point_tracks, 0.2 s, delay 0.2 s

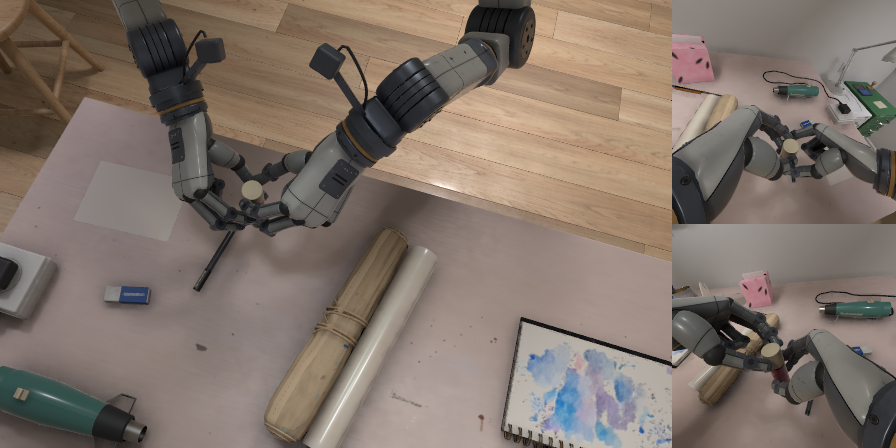R -108 -24 717, 66 50 56, -33 87 -38, 19, tips 15 30 124, 24 63 125, 5 63 125, -10 43 56, -22 42 51. L -95 -37 672, -72 4 70, 25 -92 31, 19, tips 17 -29 124, 24 -64 125, 6 -62 125, -10 -43 56, -22 -42 51. Camera 1511, 2 -40 -92
0: (176.1, 152.4, 0.650)
1: (257.7, 192.1, 0.725)
2: (246.2, 217.3, 0.710)
3: (0.015, 0.030, 0.124)
4: (0.024, 0.063, 0.125)
5: (0.005, 0.063, 0.125)
6: (-0.010, 0.043, 0.056)
7: (-0.022, 0.042, 0.051)
10: (326.8, 183.8, 0.588)
11: (262.2, 178.5, 0.678)
12: (252.9, 207.0, 0.666)
13: (0.017, -0.029, 0.124)
14: (0.024, -0.064, 0.125)
15: (0.006, -0.062, 0.125)
16: (-0.010, -0.043, 0.056)
17: (-0.022, -0.042, 0.051)

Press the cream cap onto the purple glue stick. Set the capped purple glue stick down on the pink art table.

0: (176.2, 152.0, 0.650)
1: (255.8, 196.6, 0.721)
2: (248.7, 212.1, 0.712)
3: (0.017, 0.044, 0.120)
4: (0.023, 0.057, 0.124)
5: (0.006, 0.057, 0.123)
10: (326.4, 185.0, 0.590)
11: (260.2, 184.7, 0.677)
12: (254.5, 202.4, 0.670)
13: (0.017, -0.046, 0.119)
14: (0.023, -0.055, 0.123)
15: (0.006, -0.057, 0.122)
16: (-0.010, -0.042, 0.056)
17: (-0.021, -0.042, 0.051)
